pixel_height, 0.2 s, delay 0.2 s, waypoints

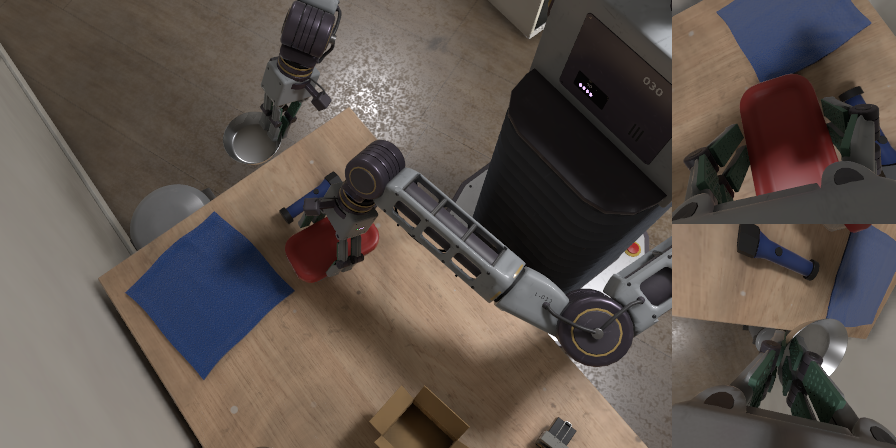R -192 1109 625, -37 90 -25, -74 -44 -51, 9. L -99 1159 400, -41 88 -23, -48 0 88, 97. Camera 1234, -6 93 35, 100 7 0

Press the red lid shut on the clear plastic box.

R274124126500500500491 L324244072500500500515
